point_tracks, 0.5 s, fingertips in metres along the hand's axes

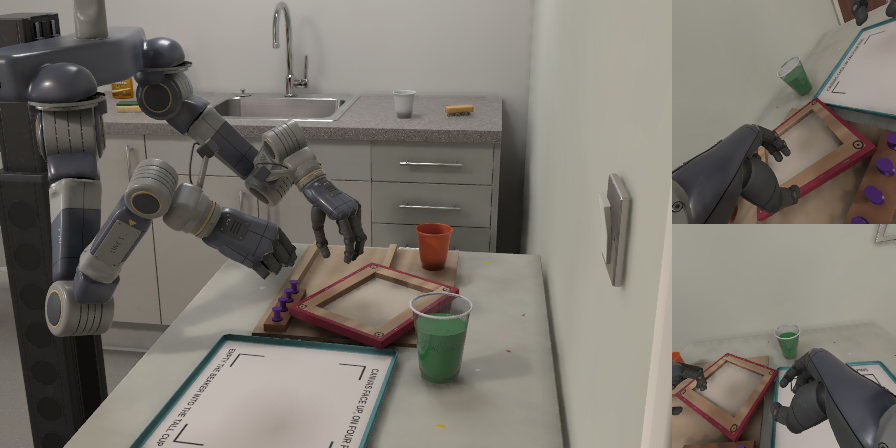R -92 56 1322, 35 50 79, 87 14 -48, 12, tips 15 27 124, 16 66 125, 6 43 74, -10 41 66, -21 39 59. L 4 54 1551, 11 95 28, -77 -9 63, 42, tips 15 -18 125, 24 -75 126, 6 -75 126, -10 -40 66, -21 -39 59. Base. Camera 646, -2 -95 -31
0: (244.4, 219.7, 1.227)
1: (269.2, 256.2, 1.330)
2: (286.0, 259.5, 1.314)
3 thumb: (0.015, 0.027, 0.124)
4 index: (0.016, 0.066, 0.125)
5 middle: (0.006, 0.043, 0.074)
6 ring: (-0.010, 0.041, 0.066)
7 little: (-0.021, 0.039, 0.059)
10: (329.8, 190.2, 1.518)
11: (324.5, 250.2, 1.571)
12: (350.2, 253.9, 1.532)
13 thumb: (0.015, -0.018, 0.125)
14 index: (0.024, -0.075, 0.126)
15 middle: (0.006, -0.075, 0.126)
16 ring: (-0.010, -0.040, 0.066)
17 little: (-0.021, -0.039, 0.059)
base: (0.000, 0.000, 0.000)

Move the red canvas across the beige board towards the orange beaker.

0: (243.0, 217.5, 1.231)
1: (264.3, 254.4, 1.335)
2: (283.9, 258.0, 1.318)
3 thumb: (0.015, 0.024, 0.124)
4 index: (0.015, 0.069, 0.125)
5 middle: (0.006, 0.043, 0.075)
7 little: (-0.021, 0.039, 0.060)
10: (330.3, 193.7, 1.520)
11: (325.1, 253.5, 1.572)
12: (350.6, 257.2, 1.534)
17 little: (-0.021, -0.039, 0.060)
